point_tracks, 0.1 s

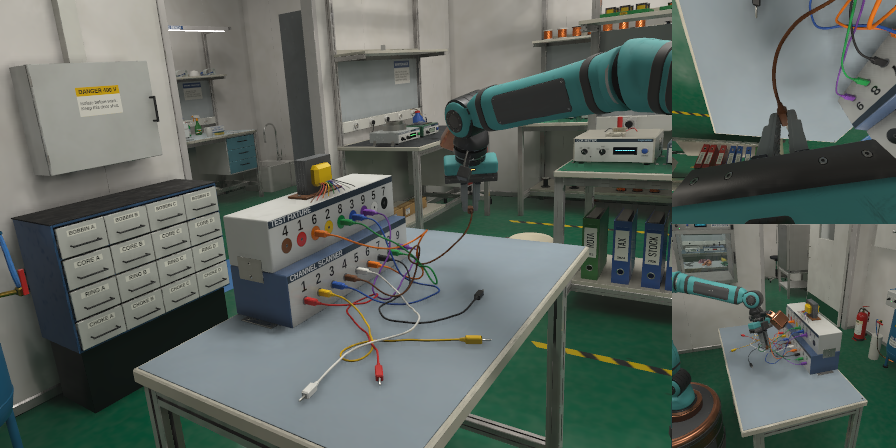R 307 -44 1223, 14 81 57, -98 5 17, 12. Camera 481, -9 -96 -26
0: (469.3, 157.7, 1.154)
1: (476.2, 203.4, 1.220)
2: (462.0, 204.1, 1.225)

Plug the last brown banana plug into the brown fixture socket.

0: (464.8, 147.0, 1.089)
1: (462.1, 196.5, 1.159)
2: (453.5, 197.6, 1.155)
